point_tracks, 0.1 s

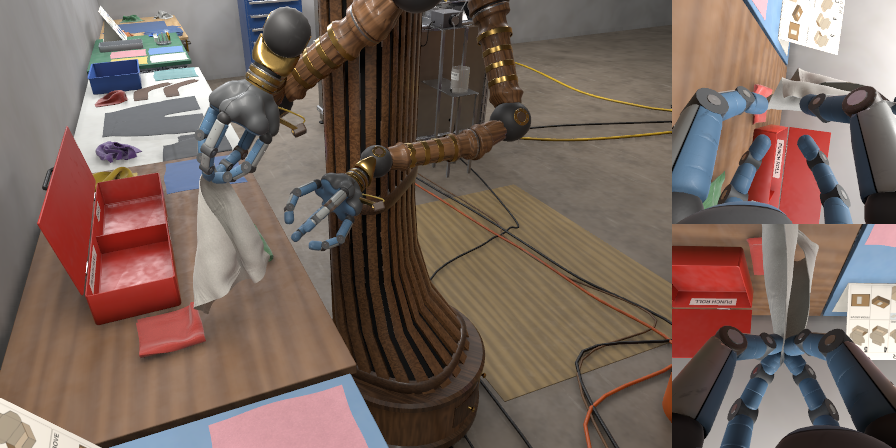R -226 -93 920, -51 83 24, -29 10 -95, 5, tips 0 -13 176, 10 1 174, 0 11 175, -11 -2 174. L -73 15 1122, -62 61 -49, 39 -30 -87, 56, tips 0 38 179, 38 0 179, 0 -38 179, -38 0 179. Base. Camera 1599, -3 -86 -51
0: (242.6, 115.2, 0.891)
1: (216.2, 172.4, 0.932)
2: (209.1, 172.4, 0.909)
3: (0.000, -0.013, 0.176)
4: (0.010, 0.001, 0.174)
5: (0.000, 0.011, 0.175)
6: (-0.011, -0.002, 0.174)
10: (335.4, 198.2, 1.180)
11: (308.3, 224.6, 1.088)
12: (296.8, 234.2, 1.155)
13: (0.000, 0.038, 0.179)
14: (0.038, 0.000, 0.179)
15: (0.000, -0.038, 0.179)
16: (-0.038, 0.000, 0.179)
base: (0.000, 0.000, 0.000)

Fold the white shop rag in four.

0: (242.4, 115.2, 0.891)
1: (215.3, 172.4, 0.930)
2: (209.6, 172.4, 0.911)
3: (0.000, -0.005, 0.171)
4: (-0.001, 0.000, 0.167)
5: (0.000, -0.002, 0.167)
6: (0.001, 0.000, 0.167)
10: (327.8, 199.9, 1.185)
11: (302.2, 226.9, 1.091)
12: (290.4, 236.7, 1.156)
14: (0.039, 0.000, 0.179)
